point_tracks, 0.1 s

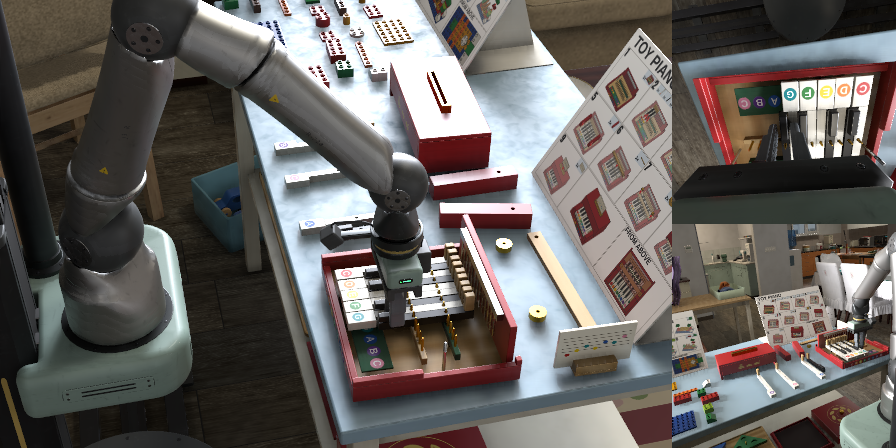R 82 122 1449, 2 78 63, -18 -62 77, 18. Base. Camera 1059, -1 -78 -63
0: (395.3, 244.7, 1.373)
1: (396.7, 319.6, 1.434)
2: (390.7, 301.2, 1.463)
base: (0.000, 0.000, 0.000)

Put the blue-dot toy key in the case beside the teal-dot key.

0: (395.5, 238.9, 1.367)
1: (397.5, 316.1, 1.426)
2: (390.3, 294.3, 1.460)
